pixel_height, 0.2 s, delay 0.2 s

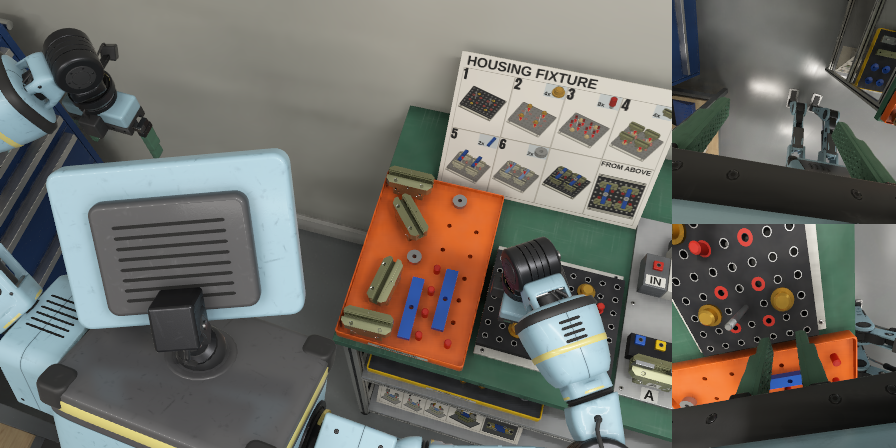R 222 1175 409, 1 100 1, -30 1 -95, 25. L -438 933 644, 0 100 0, 94 0 -35, 110. Base. Camera 1294, -7 89 45, 100 8 0

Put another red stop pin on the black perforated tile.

R461328096500512501500 B500500500
